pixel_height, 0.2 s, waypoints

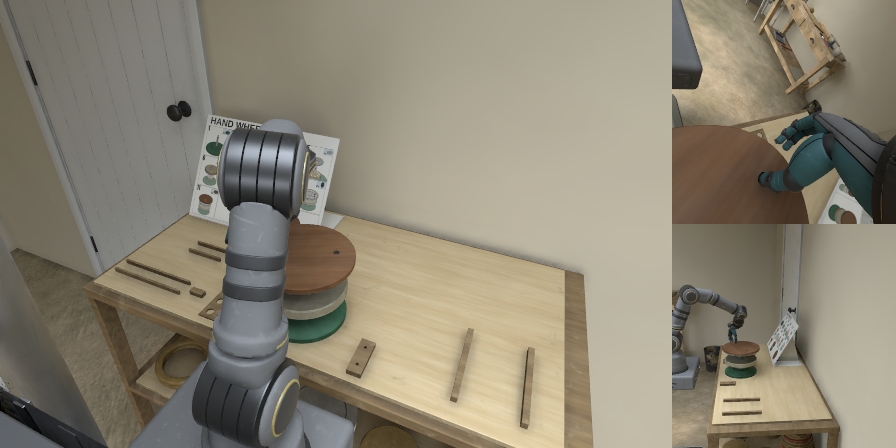R -160 521 689, 8 100 4, -100 8 -5, 41, tips 13 10 104, 20 64 105, 6 64 105. Base. Camera 701, 1 55 84, 100 -2 0

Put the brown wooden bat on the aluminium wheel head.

R251250180500500500496t499503500i500500500m499500500 B500500500
